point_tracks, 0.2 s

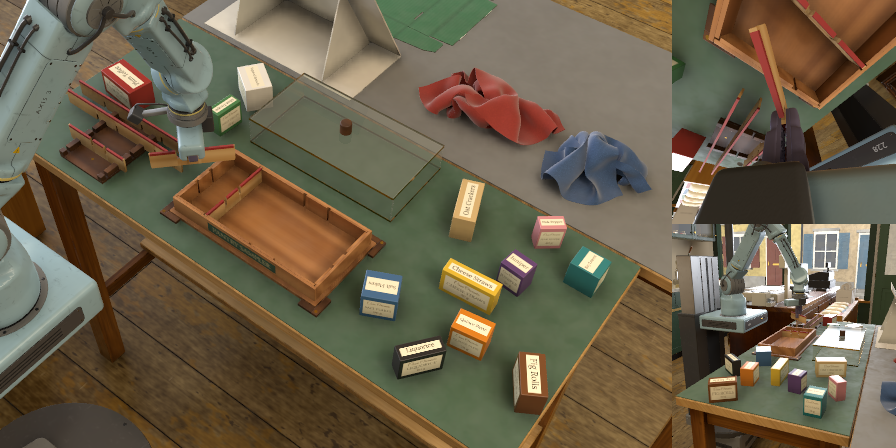R -262 -131 1559, -4 65 76, 18 75 -64, 3. Base. Camera 1219, 3 -64 -76
0: (185.3, 101.2, 1.468)
1: (191.1, 146.7, 1.566)
2: (192.0, 155.4, 1.551)
base: (0.000, 0.000, 0.000)

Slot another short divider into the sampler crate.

0: (204.6, 110.8, 1.453)
1: (208.4, 156.9, 1.550)
2: (211.2, 164.4, 1.538)
